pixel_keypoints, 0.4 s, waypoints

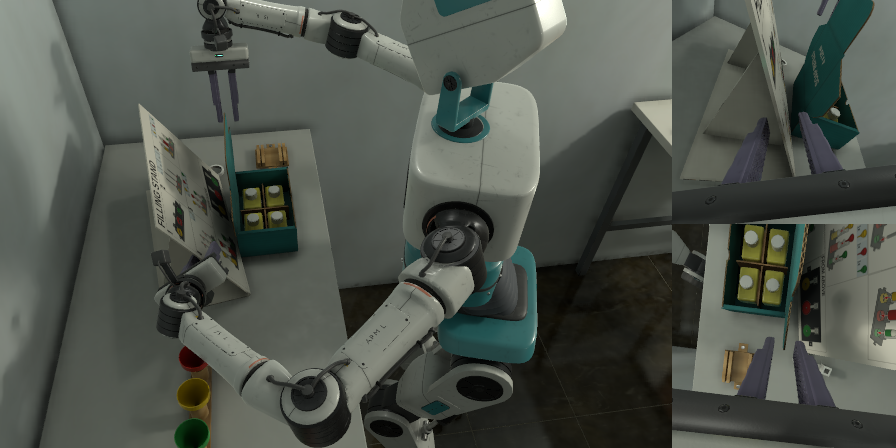R -261 -261 1417, 3 85 52, -99 9 -9, 26. L -269 63 1206, -3 -33 94, 83 -53 -16, 40. Base. Camera 1041, 0 -70 -71

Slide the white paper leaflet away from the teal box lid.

R385264500 L358581500373541502365549497 B500500500
